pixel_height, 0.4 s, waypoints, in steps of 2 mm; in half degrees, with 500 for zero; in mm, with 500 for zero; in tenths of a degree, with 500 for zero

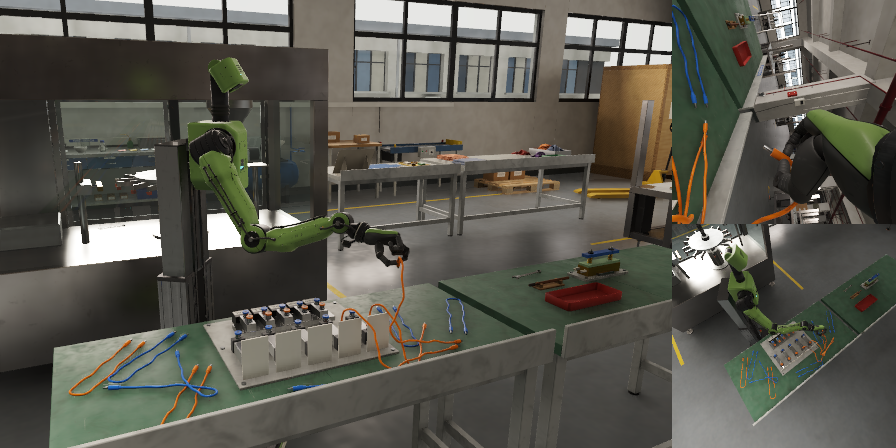R 200 505 1539, 43 66 -62, 90 -31 30, 0, tips 18 36 105, 19 55 107, 6 46 62, -10 44 55. Base. Camera 1629, 0 24 97, 100 -1 0

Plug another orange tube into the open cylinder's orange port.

R369273550471491502501t503525484i507476477m500500499r500500500 B500500500
